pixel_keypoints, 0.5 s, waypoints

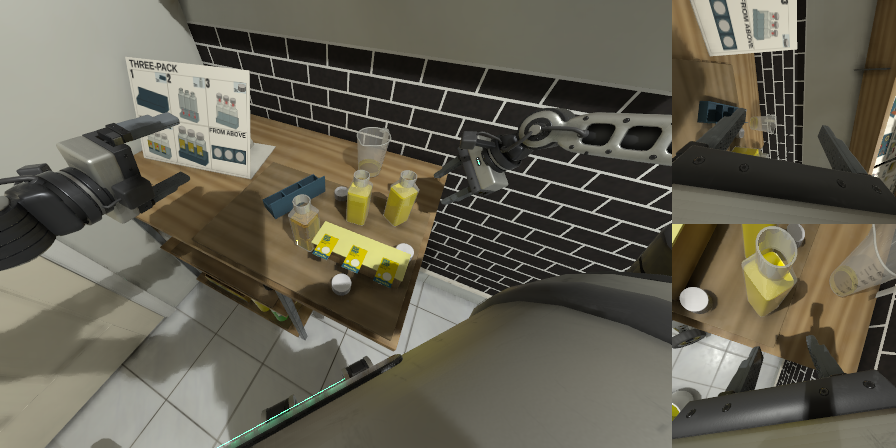R 263 -90 554, -40 32 86, -11 -95 30, 61. L -266 -118 375, 37 -61 70, 31 -63 -71, 101. Base. Head -24 52. Camera 498, 0 -62 -79

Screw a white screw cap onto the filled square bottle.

R634437414610510423585469431 L272496646358444545354451556 B500500500
